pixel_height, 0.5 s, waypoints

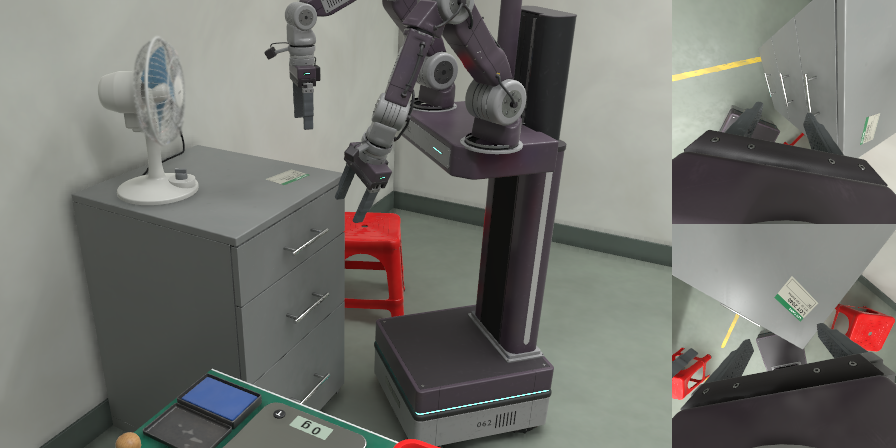R -88 459 1698, 0 100 0, -25 0 97, 110. L 30 588 1409, -32 92 25, -49 -38 78, 72. Camera 1024, 0 41 91, 100 0 0

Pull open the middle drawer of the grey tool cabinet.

R302118565 L343248296524487494482
